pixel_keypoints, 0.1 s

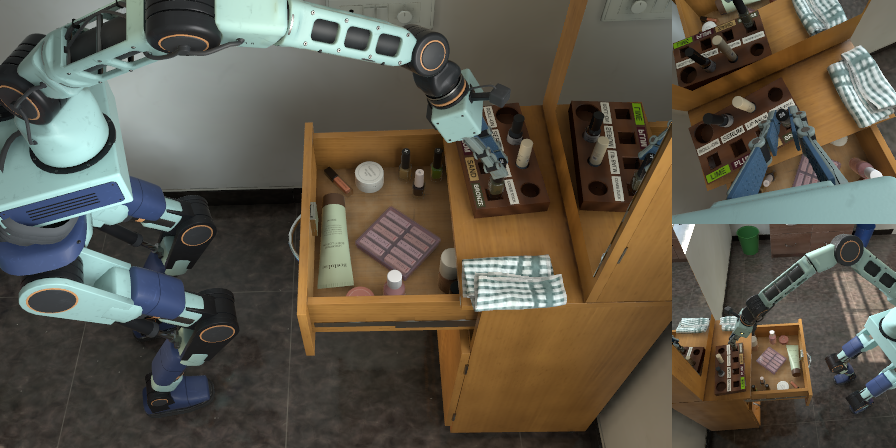R 278 -107 1201, 55 53 64, -16 82 -55, 17. Base. Camera 1817, -6 -56 -83

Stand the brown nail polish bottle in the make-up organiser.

R629345505659401503658420506 B500500500
